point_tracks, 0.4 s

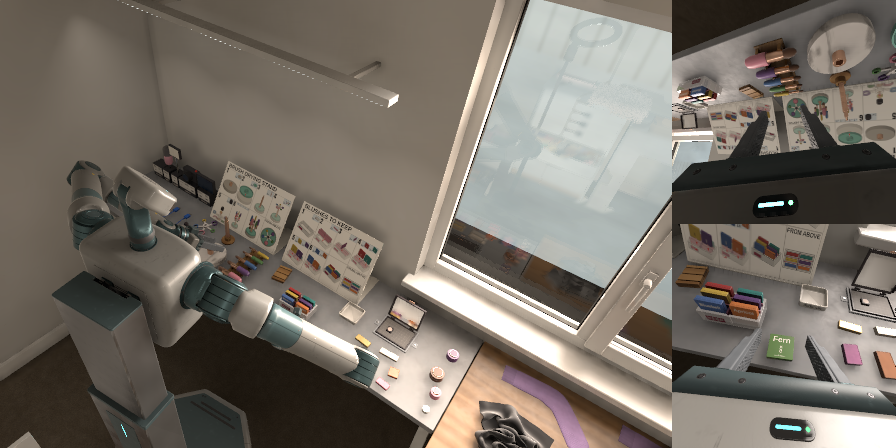R -94 402 1802, 33 8 94, 86 39 -33, 82. L -498 87 1931, 57 24 79, -66 -43 61, 60. Base. Camera 1560, 9 -75 -65
0: (298.5, 330.4, 1.689)
1: (299.9, 320.1, 1.819)
2: (322.0, 332.4, 1.785)
10: (192.5, 237.7, 1.837)
11: (211.0, 239.6, 1.956)
12: (220.7, 248.4, 1.907)
base: (0.000, 0.000, 0.000)

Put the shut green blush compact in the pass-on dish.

0: (296.7, 332.1, 1.684)
1: (298.4, 321.5, 1.814)
2: (320.5, 333.9, 1.780)
10: (192.6, 237.6, 1.838)
11: (211.1, 239.5, 1.956)
12: (220.8, 248.4, 1.907)
